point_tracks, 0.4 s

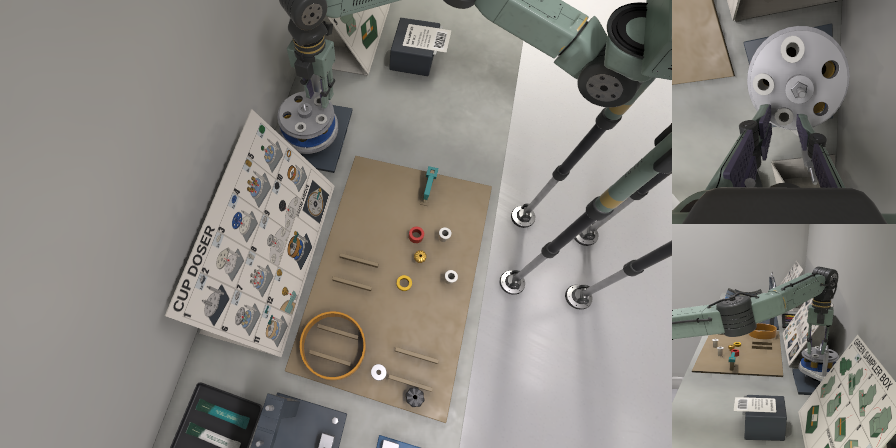R -42 -303 1013, 7 39 92, -91 -36 22, 32. Base. Camera 961, -7 -38 -92
0: (310.6, 53.8, 0.903)
1: (327.3, 95.6, 1.007)
2: (307.0, 89.0, 1.019)
base: (0.000, 0.000, 0.000)

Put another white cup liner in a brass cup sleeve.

0: (337.4, 56.9, 0.863)
1: (352.5, 100.5, 0.967)
2: (329.5, 92.8, 0.979)
